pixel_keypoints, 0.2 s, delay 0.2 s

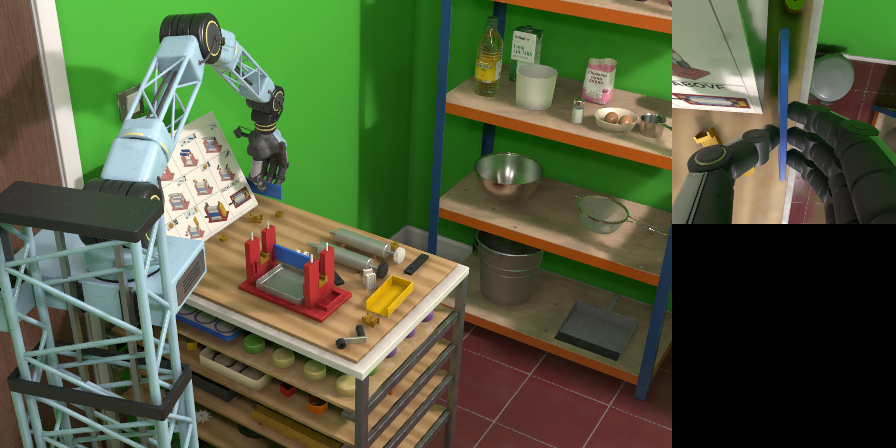R -205 -123 2690, -4 81 59, 51 -49 71, 3, tips 0 -15 176, 30 10 178, 0 11 178, -30 12 178. Base. Camera 1347, 0 -86 -51

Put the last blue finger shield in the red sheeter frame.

R427329478426386480428383477t500511496i500494498m500494498r500495498 B500500500
